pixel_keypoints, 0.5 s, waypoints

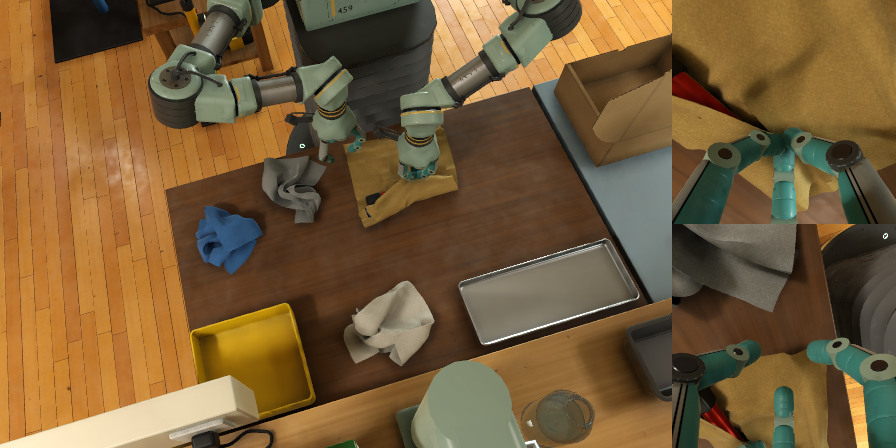R 4 -175 1280, 8 41 91, 52 -80 32, 44, tips 0 -30 147, 26 15 147, -26 15 146. L 182 -119 1280, 8 41 91, -10 -90 42, 0, tips 0 7 148, 3 -5 145, -7 -4 148. Base. Camera 1953, -7 -41 -91

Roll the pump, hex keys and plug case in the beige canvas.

R497339501497399501507370500t500501499i499499499m500500500 L581381503576409508579437498t500475484i478516481m529517476 B500500500
